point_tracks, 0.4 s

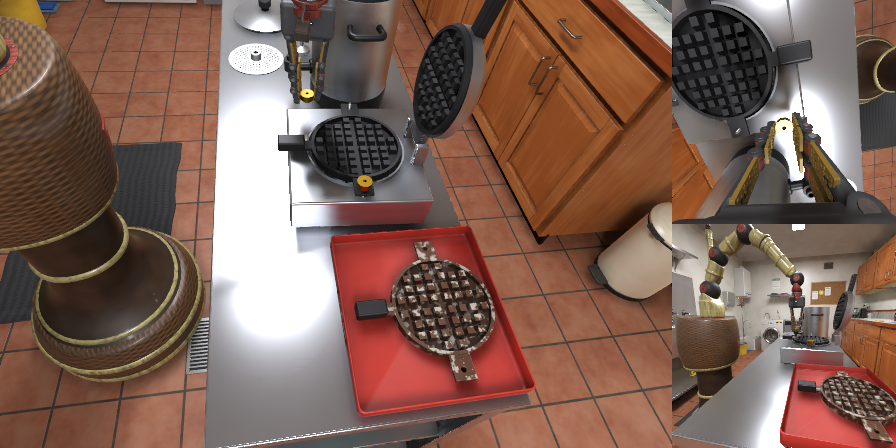R -58 -271 804, -7 58 81, -100 -8 -3, 26. Camera 1445, 8 -58 -81
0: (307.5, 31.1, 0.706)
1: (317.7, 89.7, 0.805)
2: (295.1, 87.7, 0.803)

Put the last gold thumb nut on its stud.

0: (335.9, 28.4, 0.711)
1: (337.2, 82.3, 0.817)
2: (325.0, 89.8, 0.800)
